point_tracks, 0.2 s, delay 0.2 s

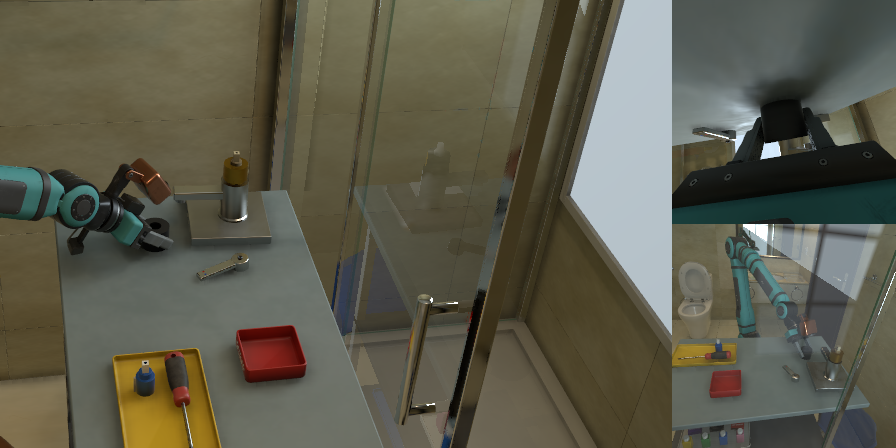R -331 19 2037, 54 27 80, -62 -51 59, 51. Base. Camera 2104, 11 -81 -58
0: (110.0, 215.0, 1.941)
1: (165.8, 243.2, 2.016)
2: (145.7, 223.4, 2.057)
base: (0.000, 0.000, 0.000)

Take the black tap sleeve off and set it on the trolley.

0: (110.6, 214.7, 1.941)
1: (169.0, 246.5, 2.010)
2: (143.0, 220.7, 2.064)
